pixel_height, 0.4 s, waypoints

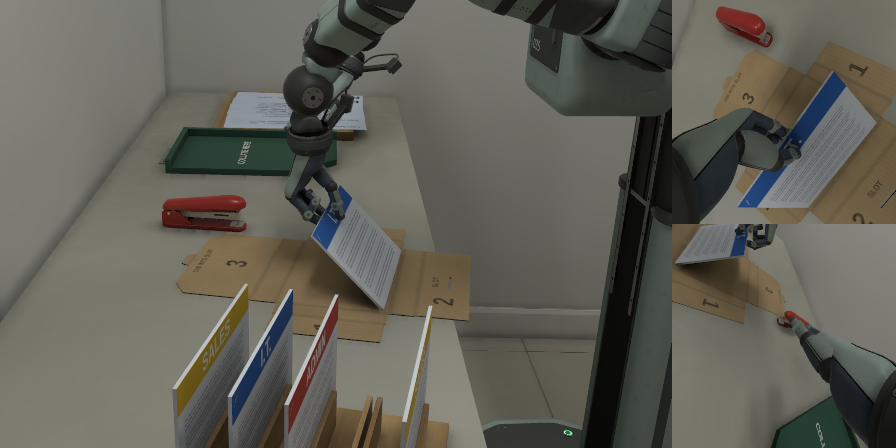R 3 458 1550, 4 100 -5, -74 0 -68, 25, tips 46 87 63, 22 120 81, 4 129 85, -15 122 81. L 8 483 1198, 61 79 -11, 74 -61 -29, 3, tips 14 -31 104, 21 -47 106, 4 -45 106, -9 -36 47. Base. Camera 579, 1 38 92, 100 -3 0

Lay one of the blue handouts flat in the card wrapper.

R331133121500501500500t500500500i500500500m500500500r500501499 L310238057500500500523t499512500i501488499m501486499r500502505 B500500500
